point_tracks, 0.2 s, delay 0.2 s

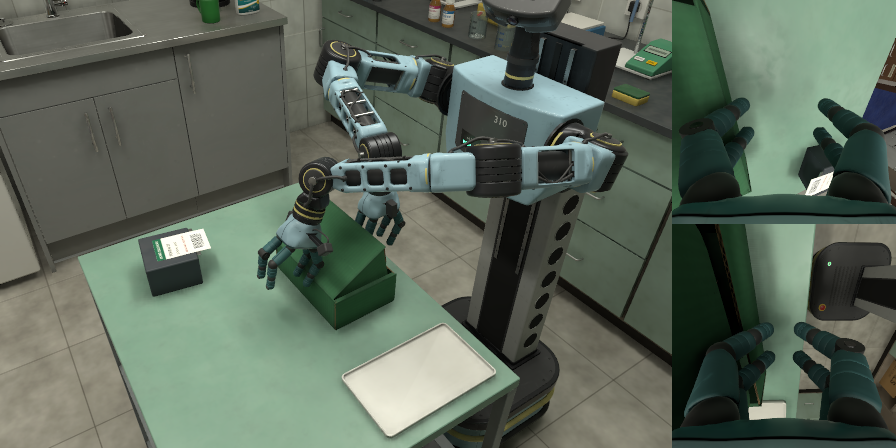R 93 32 1240, 3 79 61, 84 -35 42, 20, tips 18 -18 131, 19 18 131, -19 18 131, -19 -18 131. L -101 104 1120, -33 87 37, -76 -2 -65, 70, tips 19 43 131, 19 -44 131, -19 -43 131, -19 43 131. Base. Camera 850, 0 -80 -60
0: (378.2, 192.7, 1.167)
1: (369.8, 241.0, 1.232)
2: (384.5, 234.4, 1.249)
3: (0.018, -0.018, 0.131)
4: (0.019, 0.018, 0.131)
5: (-0.019, 0.018, 0.131)
6: (-0.019, -0.018, 0.131)
10: (303.0, 223.2, 1.075)
11: (264.9, 276.6, 1.090)
12: (302.3, 274.6, 1.149)
13: (0.019, 0.043, 0.131)
14: (0.019, -0.044, 0.131)
15: (-0.019, -0.043, 0.131)
16: (-0.019, 0.043, 0.131)
base: (0.000, 0.000, 0.000)

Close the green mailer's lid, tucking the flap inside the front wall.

0: (377.4, 193.1, 1.166)
1: (369.4, 241.3, 1.232)
2: (384.1, 234.6, 1.248)
6: (-0.019, -0.020, 0.131)
10: (307.9, 211.1, 1.067)
11: (274.9, 267.3, 1.093)
12: (314.3, 260.6, 1.149)
14: (0.019, -0.047, 0.131)
15: (-0.019, -0.049, 0.131)
